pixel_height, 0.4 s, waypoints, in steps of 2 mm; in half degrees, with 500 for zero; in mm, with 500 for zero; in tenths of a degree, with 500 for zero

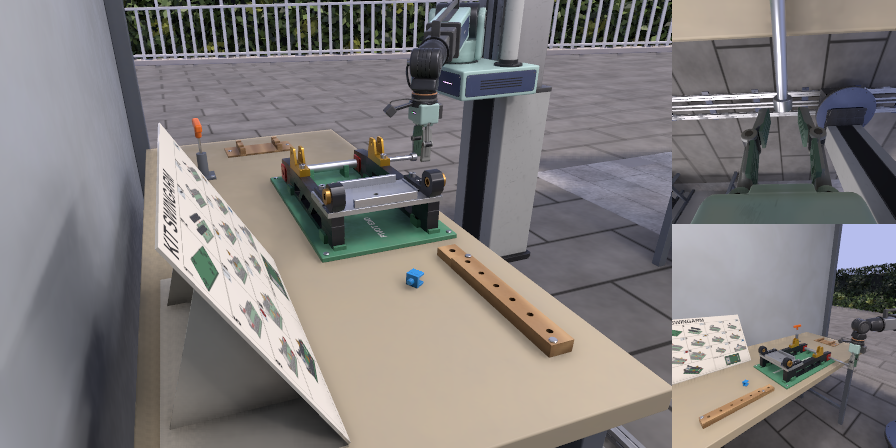R 214 396 1268, -1 100 0, -31 0 95, 36. Base. Camera 1237, -1 43 91, 100 3 0

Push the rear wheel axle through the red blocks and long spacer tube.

R420152421500500499464 B500500500
